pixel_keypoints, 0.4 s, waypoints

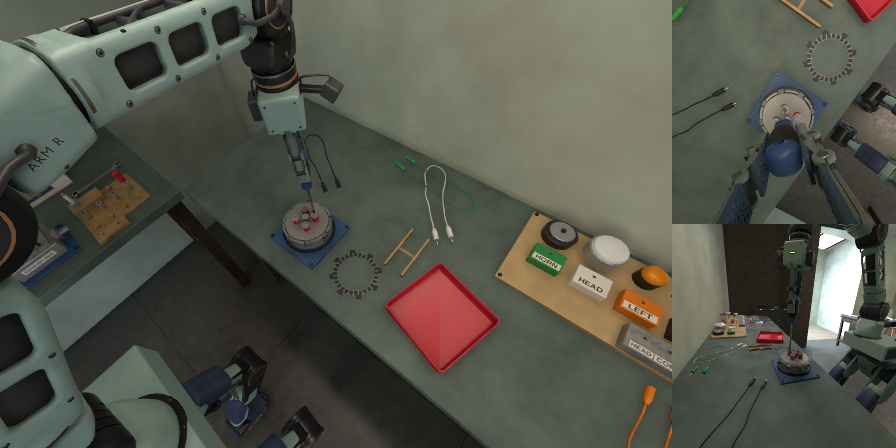R -68 -114 593, 10 53 84, 12 84 -53, 31. Base. Camera 689, -9 -53 -84

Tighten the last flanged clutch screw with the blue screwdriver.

R452338495456407486475417510 B500500500
